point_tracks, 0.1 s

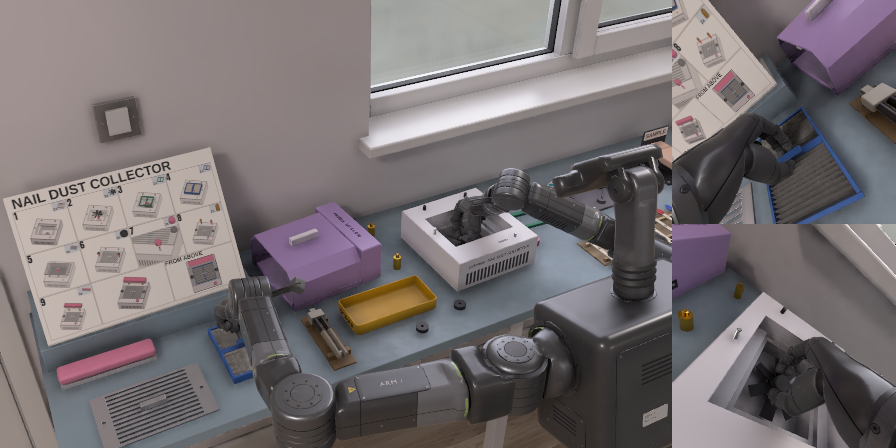R 308 31 1798, -6 82 58, -43 -54 72, 26, tips 19 24 124, 24 64 124, 7 68 124, -10 42 57, -22 42 52. L -182 233 1541, 2 82 57, 43 51 -74, 10, tips 15 -34 125, 23 -60 125, 6 -58 126, -10 -40 66, -21 -39 59. Base. Camera 1099, -2 -82 -57
0: (472.0, 194.1, 1.729)
1: (469.4, 241.5, 1.781)
2: (458.6, 230.8, 1.814)
3: (0.019, 0.024, 0.124)
4: (0.024, 0.064, 0.124)
5: (0.007, 0.068, 0.124)
6: (-0.010, 0.042, 0.057)
7: (-0.022, 0.042, 0.052)
10: (240.9, 291.4, 1.472)
11: (248.7, 341.1, 1.529)
12: (243.6, 332.0, 1.552)
13: (0.015, -0.034, 0.125)
14: (0.023, -0.060, 0.125)
15: (0.006, -0.058, 0.126)
16: (-0.010, -0.040, 0.066)
17: (-0.021, -0.039, 0.059)
base: (0.000, 0.000, 0.000)

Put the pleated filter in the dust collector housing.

0: (472.0, 194.1, 1.729)
1: (468.7, 240.9, 1.783)
2: (459.2, 231.5, 1.813)
3: (0.016, 0.032, 0.123)
4: (0.023, 0.064, 0.124)
5: (0.006, 0.066, 0.124)
6: (-0.010, 0.040, 0.064)
7: (-0.021, 0.039, 0.058)
10: (241.0, 291.5, 1.472)
11: (248.6, 341.0, 1.530)
12: (243.7, 332.2, 1.552)
13: (0.016, -0.034, 0.124)
14: (0.023, -0.056, 0.125)
15: (0.006, -0.059, 0.125)
